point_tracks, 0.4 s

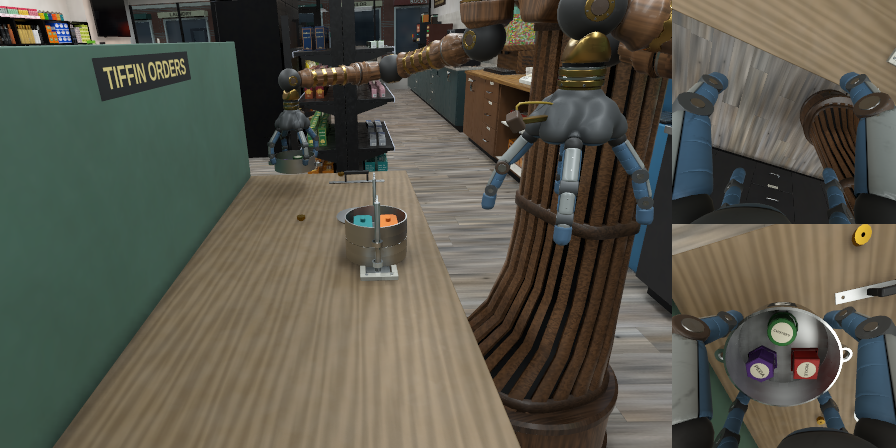R -159 -261 1745, 4 92 38, 51 31 -80, 153, tips 0 -87 179, 85 0 179, 0 86 179, -88 0 179. L 355 -27 709, 5 92 38, -91 -11 40, 195, tips 0 110 179, 110 0 179, 0 -110 179, -110 0 179. Base. Camera 537, -5 -93 -38
0: (291.7, 124.4, 1.700)
1: (284.6, 151.5, 1.815)
2: (304.0, 160.1, 1.676)
3: (0.000, -0.087, 0.179)
4: (0.085, 0.000, 0.179)
5: (0.000, 0.086, 0.179)
6: (-0.088, 0.000, 0.179)
10: (572.3, 129.0, 0.664)
11: (489.2, 199.2, 0.752)
12: (641.8, 212.8, 0.666)
13: (0.000, 0.110, 0.179)
14: (0.110, 0.000, 0.179)
15: (0.000, -0.110, 0.179)
16: (-0.110, 0.000, 0.179)
base: (0.000, 0.000, 0.000)

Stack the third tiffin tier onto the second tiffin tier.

0: (300.3, 119.7, 1.588)
1: (297.7, 148.9, 1.703)
2: (308.0, 158.0, 1.562)
3: (0.000, -0.062, 0.178)
4: (0.048, 0.000, 0.176)
5: (0.000, 0.049, 0.176)
6: (-0.050, 0.000, 0.177)
10: (572.8, 129.0, 0.663)
11: (489.5, 199.2, 0.752)
12: (642.3, 212.9, 0.666)
